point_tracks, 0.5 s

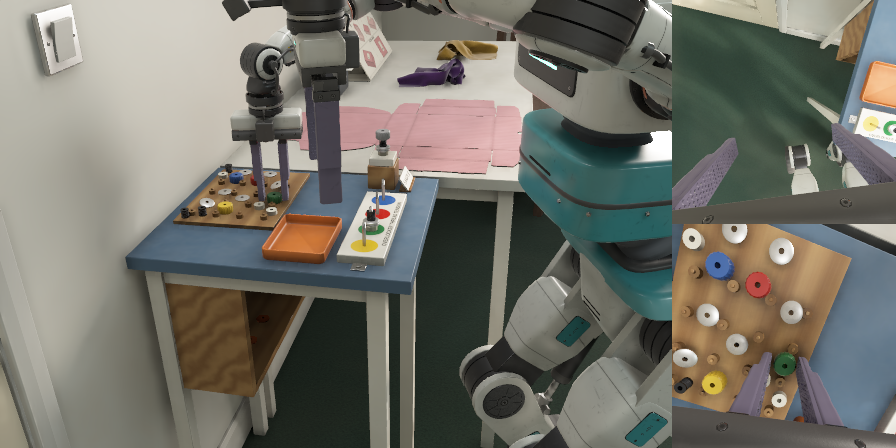R -123 -60 1328, 4 89 45, 100 -3 -4, 35. L -14 -66 810, 4 89 45, -12 -44 89, 128. Base. Camera 561, -4 -89 -45
0: (267.2, 134.2, 1.274)
1: (258.7, 192.7, 1.329)
2: (286.3, 191.9, 1.327)
10: (317.7, 68.8, 0.756)
11: (317.2, 147.3, 0.876)
12: (330.2, 193.0, 0.744)
base: (0.000, 0.000, 0.000)

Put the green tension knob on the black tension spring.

0: (267.3, 134.8, 1.274)
1: (262.4, 193.2, 1.329)
2: (282.6, 192.6, 1.327)
10: (317.7, 68.8, 0.756)
11: (317.2, 147.3, 0.876)
12: (330.2, 193.1, 0.744)
